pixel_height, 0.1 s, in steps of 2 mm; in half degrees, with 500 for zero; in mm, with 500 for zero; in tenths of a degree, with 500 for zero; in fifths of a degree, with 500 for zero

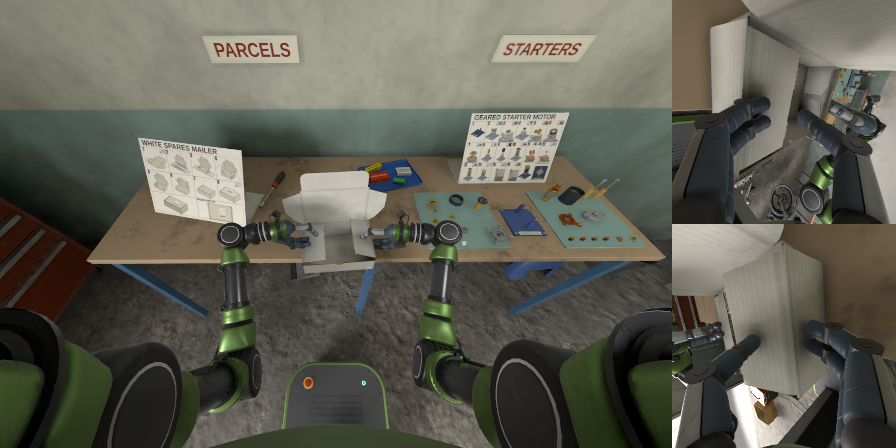R 122 656 430, -67 70 25, 73 69 3, 50, tips 0 -35 145, 12 32 147, -12 32 147. L -89 632 425, 72 65 24, 64 -75 13, 29, tips 0 24 146, 12 -23 147, -12 -22 147. Base. Head 0 53. Camera 1590, 0 79 61, 100 0 0

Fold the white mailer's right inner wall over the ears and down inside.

R368240465505503476501t500499500i500501500m500500500 L310238474500500498511t500500500i500500500m500478502 B500500500
